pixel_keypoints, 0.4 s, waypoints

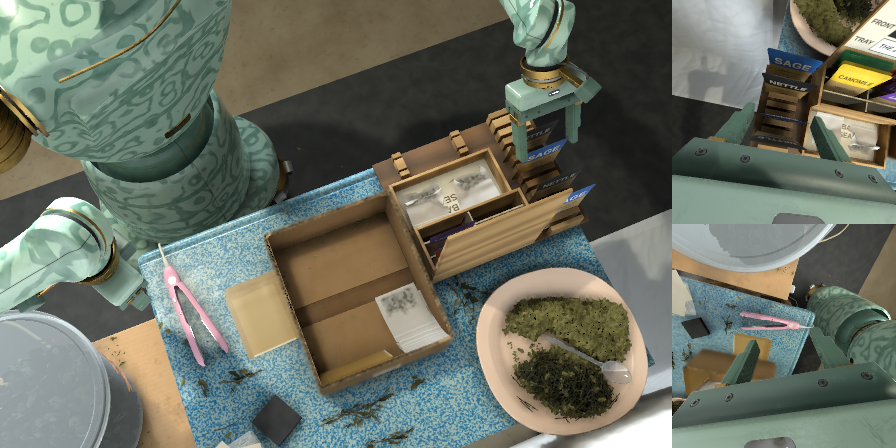R -295 80 970, -2 30 95, -77 -61 18, 72. L 337 -129 1135, 21 74 64, -93 36 -11, 78. Base. Camera 1147, -2 -34 -94

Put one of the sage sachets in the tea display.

R259553500309618500261555500 L716251449691371452745339452 B500500500
